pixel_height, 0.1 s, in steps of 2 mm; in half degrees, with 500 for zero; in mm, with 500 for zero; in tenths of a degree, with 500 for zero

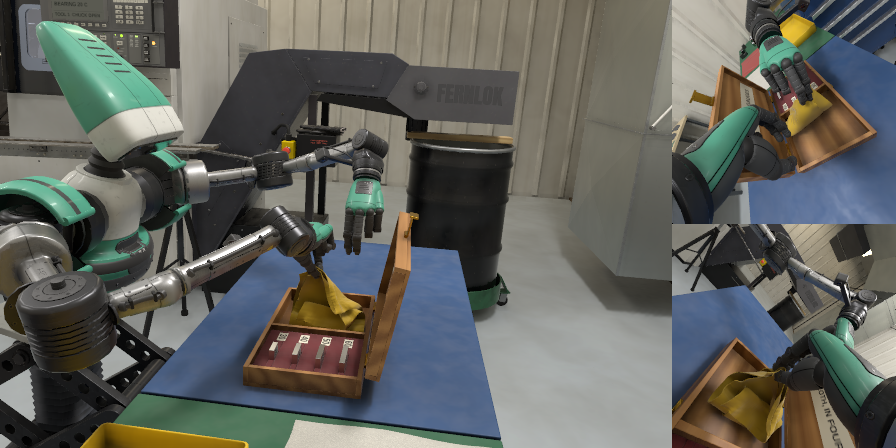R -24 369 995, 29 86 41, 3 -44 90, 0, tips 14 39 126, 24 50 126, 7 51 127, -10 43 56, -22 42 51. L 54 343 1075, 1 100 0, 12 0 99, 31, tips 15 -24 124, 23 -69 125, 6 -70 125, -10 -40 66, -21 -39 60. Base. Camera 1344, 1 27 96, 100 -5 0

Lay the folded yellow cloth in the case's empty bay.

R314263492483502508500t502521492i497492496m498489494r499500500l500500501 L353244501500500500500t500500500i500500500m500500500r500499500l500500500 B500500500
